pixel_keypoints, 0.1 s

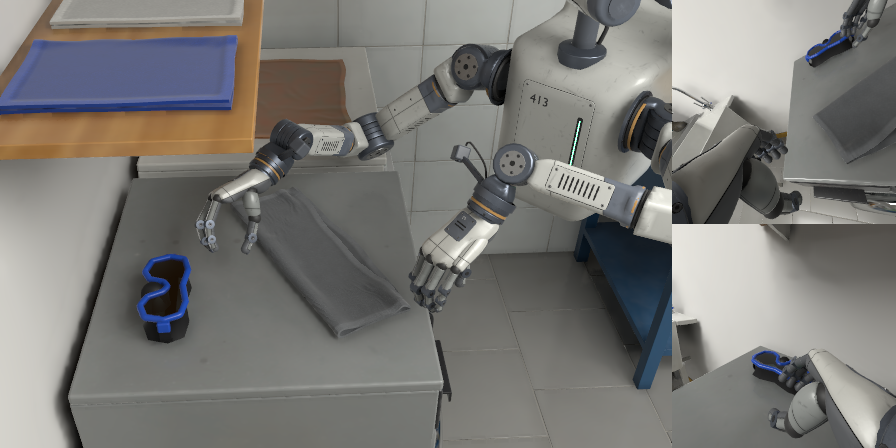R -181 36 1296, -6 100 -4, -92 -7 -38, 40, tips 15 20 124, 21 74 125, 4 75 125, -13 75 122, -28 79 110. L 162 98 1164, 1 81 59, 86 -31 41, 56, tips 15 -12 124, 21 -82 125, 4 -82 125, -12 -83 122, -28 -85 109. Camera 891, 0 -80 -60

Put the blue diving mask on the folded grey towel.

R392425490412532495361527488t500480500i500520500m500518500r500517500l500514498 L610499500624580501583607499t500500500i500500500m500500500r500500500l500500500
